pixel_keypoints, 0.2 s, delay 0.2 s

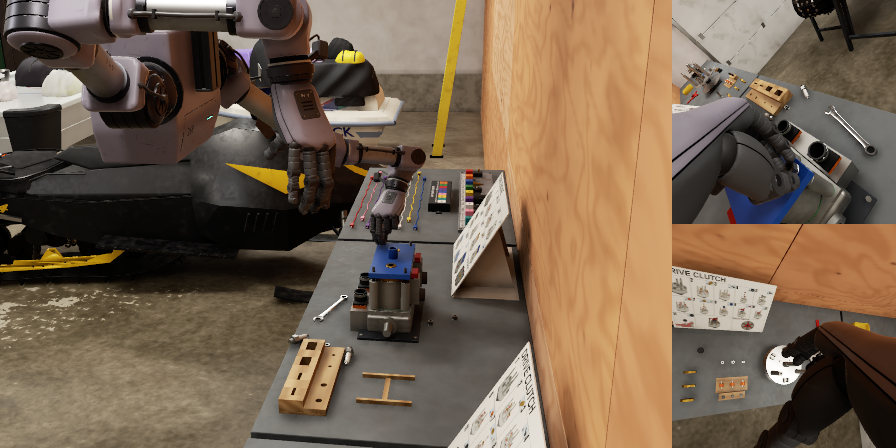R -59 -67 1096, -34 75 57, 63 63 -46, 96, tips 15 -12 123, 26 105 124, 5 106 125, -16 106 122, -40 102 103. L 130 41 2150, 3 94 33, 52 -30 80, 9, tips 15 -34 125, 22 -61 125, 5 -56 126, -12 -42 56, -28 -40 50. Base. Camera 1753, -2 -94 -33

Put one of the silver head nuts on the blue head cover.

R485325500435393500483466500t500500500 L544460500542517503546524498t500502499i500496500m500496500r500500500l500500500 B500500500
